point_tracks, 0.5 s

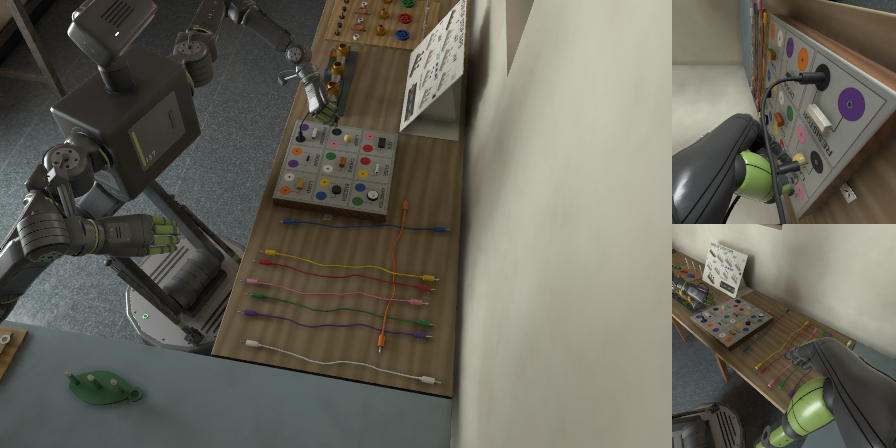R -378 14 1050, -10 11 99, 98 -13 12, 96, tips 15 -12 123, 21 106 124, 4 106 125, -13 107 122, -28 104 102. L -4 -320 1660, 69 49 53, 17 -82 55, 3, tips 15 -34 125, 16 -58 126, 7 -45 64, -10 -43 56, -22 -42 51. Base. Camera 1247, 2 -59 -81
0: (124.4, 223.3, 0.932)
1: (111.3, 234.1, 1.044)
2: (172.1, 226.2, 1.057)
3: (0.015, -0.012, 0.123)
4: (0.021, 0.106, 0.124)
5: (0.004, 0.106, 0.125)
6: (-0.013, 0.107, 0.122)
7: (-0.028, 0.104, 0.102)
10: (305.9, 95.6, 1.597)
11: (334.4, 117.0, 1.666)
12: (333.1, 122.3, 1.654)
13: (0.015, -0.034, 0.125)
14: (0.016, -0.058, 0.126)
15: (0.007, -0.045, 0.064)
16: (-0.010, -0.043, 0.056)
17: (-0.022, -0.042, 0.051)
base: (0.000, 0.000, 0.000)

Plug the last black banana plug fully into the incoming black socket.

0: (124.6, 223.5, 0.932)
1: (111.6, 234.2, 1.044)
2: (172.4, 226.2, 1.057)
10: (307.8, 99.6, 1.605)
11: (335.9, 120.7, 1.676)
12: (334.8, 125.4, 1.665)
13: (0.016, -0.042, 0.122)
14: (0.017, -0.049, 0.123)
15: (0.007, -0.045, 0.066)
16: (-0.010, -0.042, 0.058)
17: (-0.021, -0.041, 0.052)
